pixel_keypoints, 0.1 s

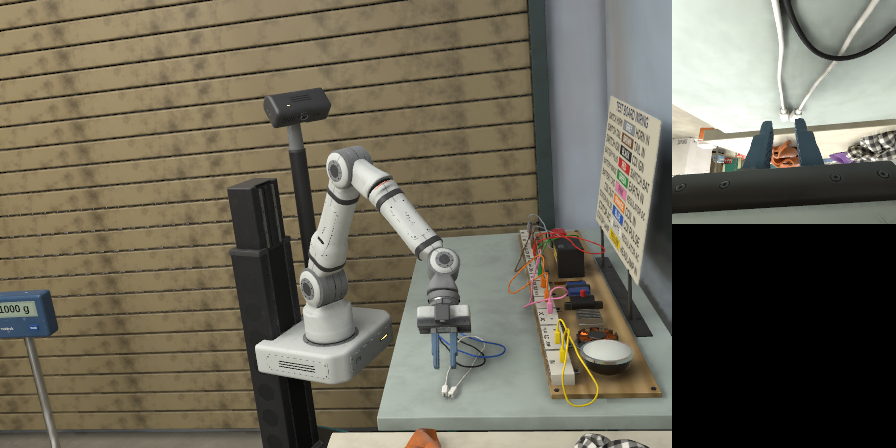R 228 290 1462, -6 87 -50, 97 -7 -23, 23. Base. Camera 1534, -12 -96 -25

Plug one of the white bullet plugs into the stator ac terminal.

R606640492599720491614719493 B500500500
